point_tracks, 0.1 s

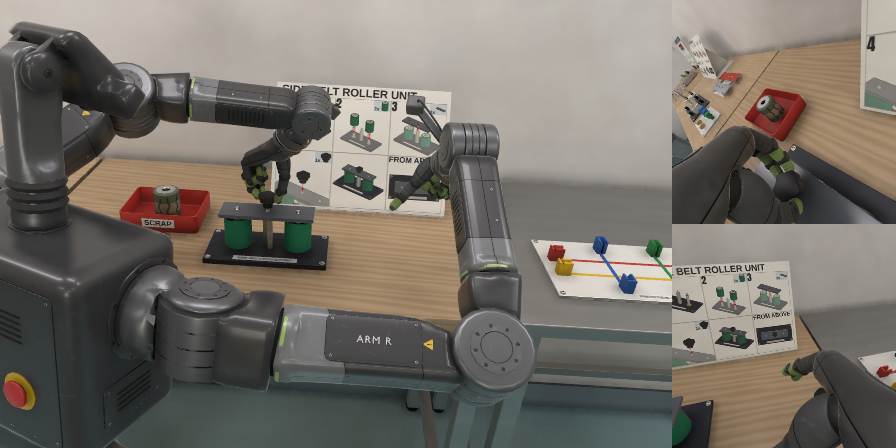R 134 -56 1006, -52 54 66, 54 -39 74, 96, tips 15 -10 124, 23 102 126, 7 104 125, -10 41 66, -21 39 60. L -134 -60 1124, -5 87 49, 86 30 -43, 28, tips 15 -25 125, 23 -68 126, 6 -69 125, -10 -43 56, -22 -41 51. Base. Camera 643, 5 -87 -49
0: (454.0, 149.8, 0.927)
1: (394.5, 203.4, 0.963)
2: (423.5, 180.9, 1.049)
3: (0.015, -0.010, 0.124)
4: (0.023, 0.102, 0.126)
5: (0.007, 0.104, 0.125)
6: (-0.010, 0.041, 0.066)
7: (-0.021, 0.039, 0.060)
10: (267.4, 136.1, 1.064)
11: (277.5, 196.1, 1.113)
12: (258.1, 189.6, 1.134)
13: (0.015, -0.025, 0.125)
14: (0.023, -0.068, 0.126)
15: (0.006, -0.069, 0.125)
16: (-0.010, -0.043, 0.056)
17: (-0.022, -0.041, 0.051)
base: (0.000, 0.000, 0.000)

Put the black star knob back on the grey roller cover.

0: (453.8, 149.7, 0.927)
1: (394.3, 203.3, 0.963)
2: (423.4, 180.8, 1.049)
4: (0.024, 0.104, 0.125)
5: (0.007, 0.105, 0.126)
6: (-0.010, 0.041, 0.065)
10: (267.3, 137.8, 1.067)
11: (274.3, 196.6, 1.119)
12: (261.0, 192.1, 1.133)
13: (0.016, -0.036, 0.123)
14: (0.023, -0.063, 0.125)
15: (0.006, -0.064, 0.124)
16: (-0.010, -0.042, 0.056)
17: (-0.021, -0.041, 0.052)
